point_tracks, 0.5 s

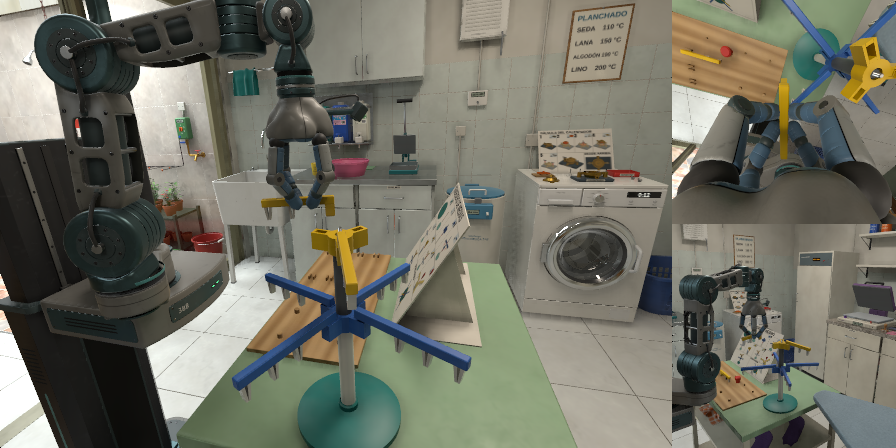R -53 -44 563, 5 95 30, -70 25 -67, 16, tips 0 -18 156, 18 0 156, 0 18 156, -18 0 156. Base. Camera 471, -5 -95 -30
0: (297.6, 123.0, 0.526)
1: (311.7, 195.0, 0.575)
2: (295.3, 199.3, 0.551)
3: (0.000, -0.018, 0.156)
4: (0.018, 0.000, 0.156)
5: (0.000, 0.018, 0.156)
6: (-0.018, 0.000, 0.156)
base: (0.000, 0.000, 0.000)

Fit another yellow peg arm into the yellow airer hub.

0: (291.6, 103.9, 0.470)
1: (305.1, 186.7, 0.511)
2: (292.2, 188.6, 0.502)
3: (0.000, -0.007, 0.151)
4: (0.001, -0.002, 0.147)
5: (0.000, 0.002, 0.147)
6: (-0.002, -0.002, 0.147)
